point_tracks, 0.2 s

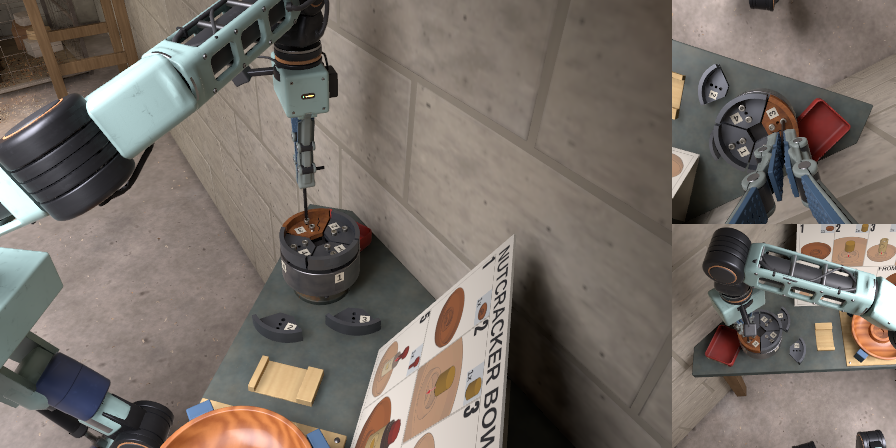R -48 -78 860, 1 78 63, -28 -60 75, 4. Base. Camera 674, -1 -78 -62
0: (300.0, 101.8, 0.785)
1: (305.9, 176.8, 0.851)
2: (302.2, 168.7, 0.868)
base: (0.000, 0.000, 0.000)

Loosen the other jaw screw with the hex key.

0: (300.0, 101.5, 0.783)
1: (302.6, 176.1, 0.850)
2: (305.6, 169.0, 0.866)
